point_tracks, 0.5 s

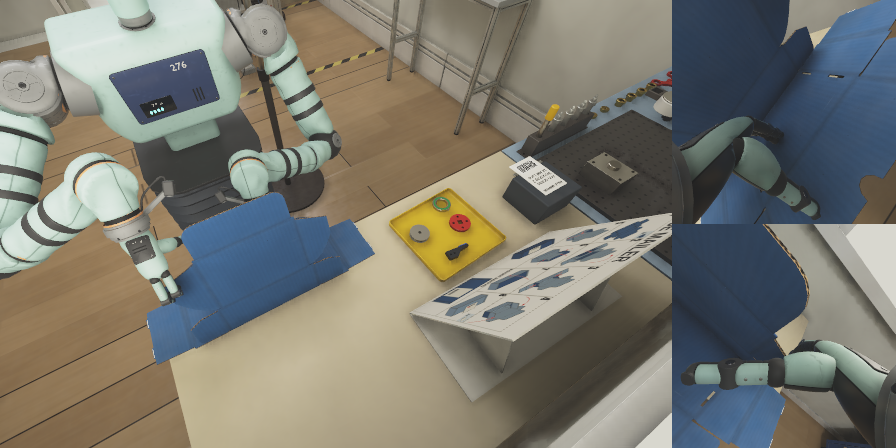R -298 100 595, 0 52 85, 43 77 -47, 74, tips 80 -17 70, 19 68 88, 4 71 93. L -162 65 782, 3 54 84, -32 -79 52, 81, tips 13 11 103, 18 -89 104, 4 -90 105. Base. Camera 1463, -4 -58 -81
0: (139.2, 247.9, 0.493)
1: (168.0, 256.5, 0.618)
2: (177.9, 300.2, 0.573)
3: (0.080, -0.017, 0.070)
4: (0.019, 0.068, 0.088)
5: (0.004, 0.071, 0.093)
10: (256.4, 223.0, 0.681)
11: (263.8, 233.0, 0.808)
12: (272.5, 267.9, 0.756)
13: (0.013, 0.011, 0.103)
14: (0.018, -0.089, 0.104)
15: (0.004, -0.090, 0.105)
base: (0.000, 0.000, 0.000)

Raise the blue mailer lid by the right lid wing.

0: (121.3, 312.2, 0.433)
1: (162.8, 308.8, 0.558)
2: (163.8, 364.7, 0.508)
3: (0.080, -0.019, 0.069)
4: (0.019, 0.067, 0.088)
10: (257.5, 225.2, 0.685)
11: (264.3, 233.8, 0.812)
12: (273.1, 268.9, 0.762)
13: (0.013, 0.010, 0.103)
15: (0.004, -0.087, 0.107)
